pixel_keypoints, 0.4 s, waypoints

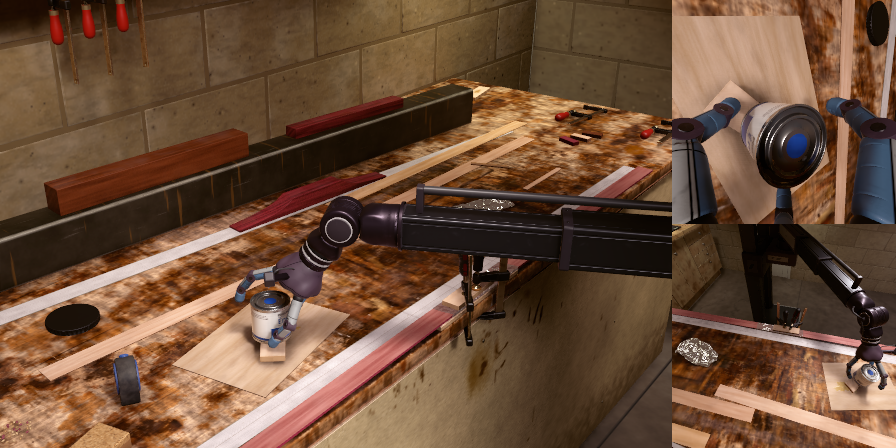R -123 167 1494, -55 70 46, -22 -65 73, 107, tips 0 -62 147, 53 30 147, -53 31 146. Camera 841, -1 -91 -42

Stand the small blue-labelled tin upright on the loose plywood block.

R470567499438672496427588500t500495500i505503500m495503500
